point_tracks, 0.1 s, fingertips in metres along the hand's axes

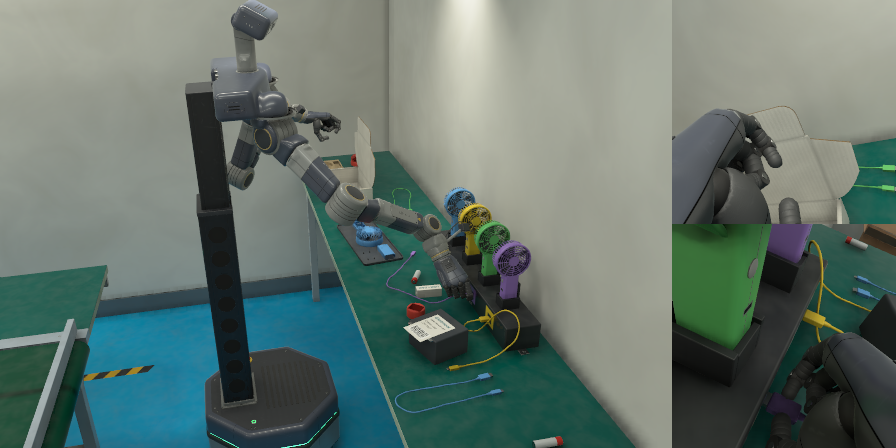R 386 218 1884, 37 81 45, 23 39 -89, 5, tips 17 32 107, 18 59 108, 6 45 62, -10 43 56, -22 42 51. L -12 -334 2442, 50 81 31, -76 58 -29, 17, tips 17 -25 106, 17 -70 108, 6 -44 74, -10 -40 66, -22 -39 59. Base. Camera 1051, -4 -90 -43
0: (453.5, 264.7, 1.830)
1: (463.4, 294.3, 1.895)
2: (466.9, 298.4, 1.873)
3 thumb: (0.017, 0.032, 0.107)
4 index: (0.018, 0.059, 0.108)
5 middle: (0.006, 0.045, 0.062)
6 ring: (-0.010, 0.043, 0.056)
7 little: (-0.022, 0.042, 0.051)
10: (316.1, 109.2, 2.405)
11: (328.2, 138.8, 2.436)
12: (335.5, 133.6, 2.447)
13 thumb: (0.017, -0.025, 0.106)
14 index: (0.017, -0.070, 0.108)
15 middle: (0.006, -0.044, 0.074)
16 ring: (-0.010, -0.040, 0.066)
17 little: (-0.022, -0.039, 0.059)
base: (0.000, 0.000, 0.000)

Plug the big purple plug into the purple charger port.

0: (455.2, 264.1, 1.833)
1: (465.3, 293.9, 1.896)
2: (468.2, 297.3, 1.878)
3 thumb: (0.021, 0.057, 0.091)
4 index: (0.024, 0.036, 0.091)
6 ring: (-0.011, 0.043, 0.056)
7 little: (-0.022, 0.042, 0.052)
10: (316.5, 109.2, 2.405)
11: (328.5, 138.9, 2.437)
12: (335.9, 133.7, 2.447)
13 thumb: (0.016, -0.024, 0.106)
16 ring: (-0.010, -0.040, 0.065)
17 little: (-0.021, -0.039, 0.059)
base: (0.000, 0.000, -0.001)
